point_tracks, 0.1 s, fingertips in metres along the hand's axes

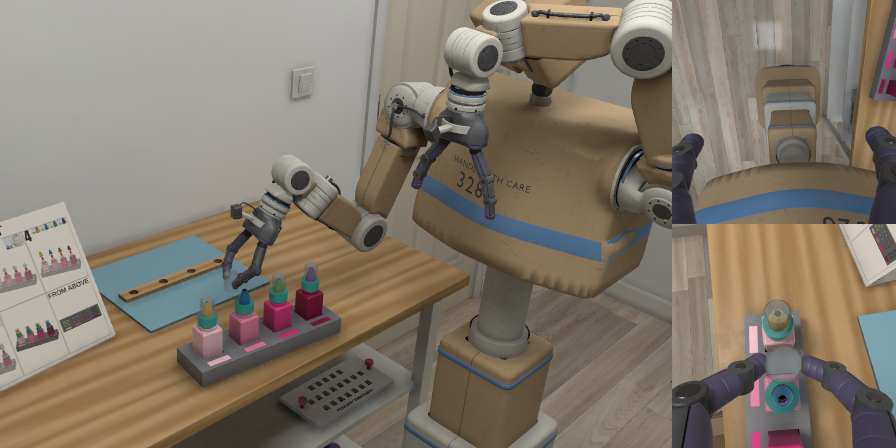R -204 105 1547, -51 86 9, -55 -40 73, 22, tips 0 -20 145, 0 19 146. L 191 -47 1280, -7 90 44, -71 -35 61, 126, tips 0 75 146, 0 -74 147. Base. Camera 973, 7 -90 -44
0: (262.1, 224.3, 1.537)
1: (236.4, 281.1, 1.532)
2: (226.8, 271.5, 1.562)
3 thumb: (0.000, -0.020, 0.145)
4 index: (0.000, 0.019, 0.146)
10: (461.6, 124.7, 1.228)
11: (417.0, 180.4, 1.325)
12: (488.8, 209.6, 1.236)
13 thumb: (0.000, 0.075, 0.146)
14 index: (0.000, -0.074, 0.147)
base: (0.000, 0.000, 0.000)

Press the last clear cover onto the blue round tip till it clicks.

0: (270.7, 223.5, 1.548)
1: (243.5, 278.2, 1.548)
2: (237.2, 272.0, 1.568)
3 thumb: (0.000, 0.004, 0.134)
4 index: (0.000, -0.016, 0.127)
10: (461.7, 124.6, 1.228)
11: (417.0, 180.4, 1.325)
12: (488.8, 209.6, 1.236)
